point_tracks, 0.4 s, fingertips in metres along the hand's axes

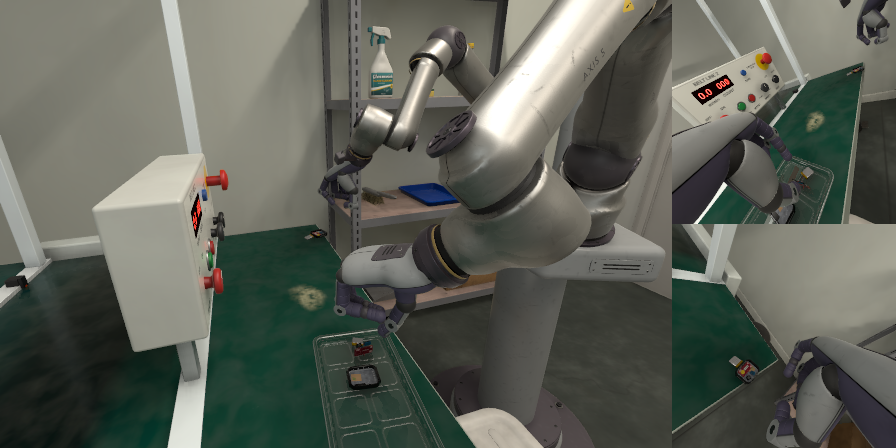R 14 -40 896, 9 92 37, -63 -24 74, 13, tips 17 26 114, 25 76 114, 6 36 98, -11 30 88. L 42 129 454, -11 84 53, 87 33 -35, 11, tips 17 -26 136, 24 -73 137, 5 -36 98, -11 -30 87. Camera 348, -3 -94 -35
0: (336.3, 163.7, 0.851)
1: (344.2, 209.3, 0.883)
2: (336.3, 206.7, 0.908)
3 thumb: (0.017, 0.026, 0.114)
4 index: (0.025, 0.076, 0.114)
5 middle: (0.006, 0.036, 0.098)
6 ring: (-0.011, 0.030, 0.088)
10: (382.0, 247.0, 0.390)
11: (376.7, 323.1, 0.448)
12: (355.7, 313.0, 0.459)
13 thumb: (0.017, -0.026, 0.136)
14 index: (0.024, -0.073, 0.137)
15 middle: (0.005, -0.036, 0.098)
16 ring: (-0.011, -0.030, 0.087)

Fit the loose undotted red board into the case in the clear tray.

3 thumb: (0.017, 0.027, 0.114)
5 middle: (0.005, 0.036, 0.098)
10: (381.4, 257.1, 0.378)
11: (379.7, 322.5, 0.452)
12: (353.2, 318.0, 0.454)
13 thumb: (0.016, -0.024, 0.137)
14 index: (0.024, -0.078, 0.138)
15 middle: (0.005, -0.037, 0.099)
16 ring: (-0.011, -0.030, 0.088)
